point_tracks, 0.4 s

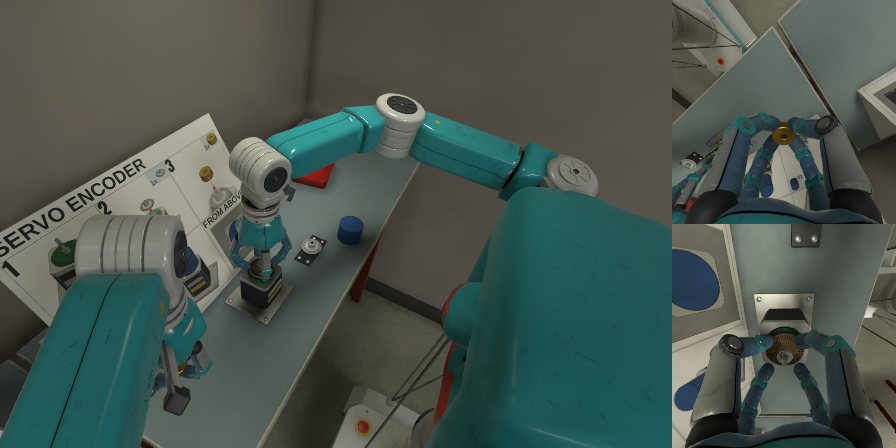R -139 70 680, -14 71 69, 33 69 -64, 37, tips 0 -25 123, 25 0 123, 0 25 123, -25 0 123. L -198 177 458, -14 71 69, -30 64 -71, 16, tips 0 14 122, 15 0 122, 0 -15 122, -15 0 122. Base. Camera 644, 14 -71 -69
0: (259.8, 213.6, 0.597)
1: (257.1, 249.4, 0.698)
2: (263.1, 272.8, 0.661)
3: (0.000, -0.025, 0.123)
4: (0.025, 0.000, 0.123)
5: (0.000, 0.025, 0.123)
6: (-0.025, 0.000, 0.123)
10: (157.1, 313.1, 0.375)
11: (166.5, 378.6, 0.445)
12: (184.3, 352.0, 0.471)
13: (0.000, 0.014, 0.122)
14: (0.015, 0.000, 0.122)
15: (0.000, -0.015, 0.122)
16: (-0.015, 0.000, 0.122)
base: (0.000, 0.000, 0.000)

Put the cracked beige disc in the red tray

0: (259.7, 213.8, 0.597)
1: (257.3, 251.1, 0.696)
2: (262.5, 271.3, 0.664)
3: (0.000, -0.021, 0.123)
4: (0.021, 0.000, 0.123)
5: (0.000, 0.021, 0.123)
6: (-0.021, 0.000, 0.123)
10: (157.2, 313.2, 0.374)
11: (170.4, 372.9, 0.450)
12: (180.8, 357.3, 0.465)
13: (0.000, -0.021, 0.091)
14: (-0.028, 0.000, 0.073)
15: (0.000, 0.028, 0.072)
16: (0.029, 0.000, 0.072)
